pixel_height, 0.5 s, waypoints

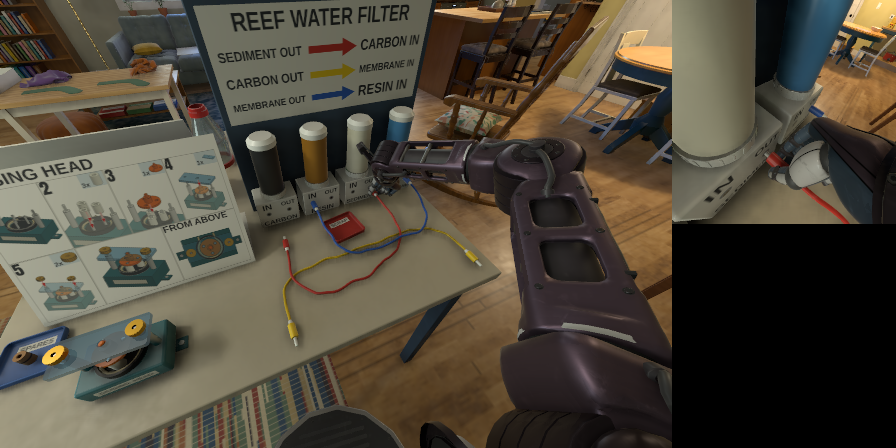R 111 452 565, -39 90 20, 76 20 62, 7, tips 14 30 105, 17 52 107, 4 48 103, -8 32 50, -18 32 46. Base. Camera 498, 0 72 69, 100 0 0

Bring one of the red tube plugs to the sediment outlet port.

R372191046501500500505t500496500i499503500m500503500r500500500l500500500 B500500501
